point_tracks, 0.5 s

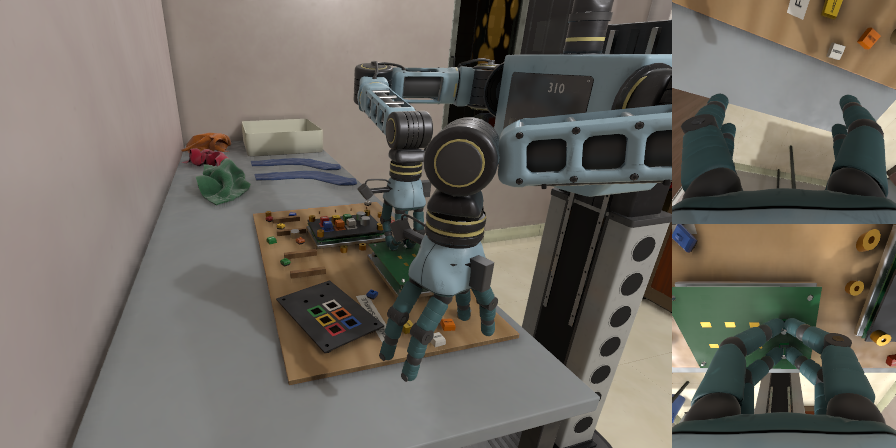R 129 35 787, 0 92 39, -27 -38 88, 0, tips 19 -7 131, 19 8 131, -19 8 131, -19 -8 131. L 125 136 469, 0 92 40, 83 -22 51, 112, tips 19 66 131, 19 -66 131, -19 -66 131, -19 66 131. Base. Camera 403, 0 -92 -39
0: (403.7, 183.2, 0.740)
1: (401.5, 242.6, 0.778)
2: (397.4, 238.4, 0.796)
3: (0.019, -0.007, 0.131)
4: (0.019, 0.008, 0.131)
5: (-0.019, 0.008, 0.131)
6: (-0.019, -0.008, 0.131)
10: (450.6, 246.8, 0.422)
11: (474.9, 317.6, 0.503)
12: (397.6, 357.9, 0.436)
13: (0.019, 0.066, 0.131)
14: (0.019, -0.066, 0.131)
15: (-0.019, -0.066, 0.131)
16: (-0.019, 0.066, 0.131)
base: (0.000, 0.000, 0.000)

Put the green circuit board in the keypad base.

0: (403.7, 189.4, 0.745)
1: (401.6, 248.2, 0.783)
2: (397.4, 244.0, 0.800)
3: (0.018, 0.005, 0.125)
4: (0.020, -0.013, 0.119)
5: (-0.018, -0.012, 0.120)
6: (-0.018, 0.012, 0.120)
10: (450.5, 246.7, 0.422)
11: (475.0, 317.6, 0.503)
12: (397.6, 357.9, 0.436)
